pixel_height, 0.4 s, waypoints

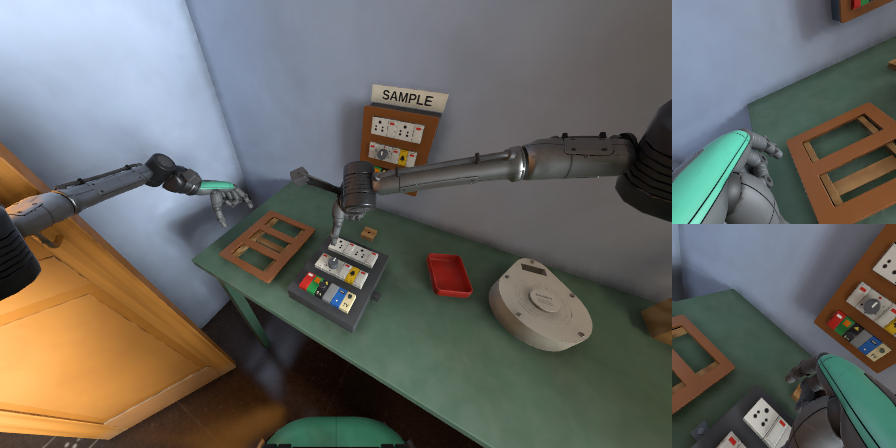R 6 388 398, -19 98 3, 21 1 98, 60, tips 15 -4 124, 15 98 125, 6 44 74, -10 40 66, -22 39 59. L -302 453 515, 25 96 -14, -49 0 -87, 61, tips 15 5 124, 15 -99 125, 6 -44 74, -10 -40 66, -21 -39 60. Base. Head 0 38. Camera 538, 0 69 72, 100 0 0

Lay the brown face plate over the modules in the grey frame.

R296243077504534507501t500501501m500500500r500500500l500500500 L236213085500500500499t500499500i500500500m500500500r500500500l500500500 B500500500
